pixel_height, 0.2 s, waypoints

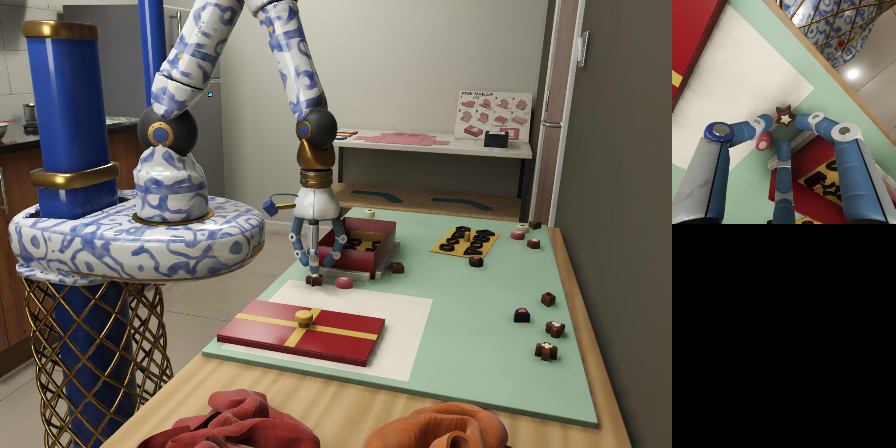R -30 368 971, 1 100 0, 9 0 100, 30, tips 0 -23 147, 20 12 147, -20 12 147. Base. Camera 424, 1 29 96, 100 -2 0

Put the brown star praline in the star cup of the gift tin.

R315263052500500500504t500498500i502501500m498501500 B500500500
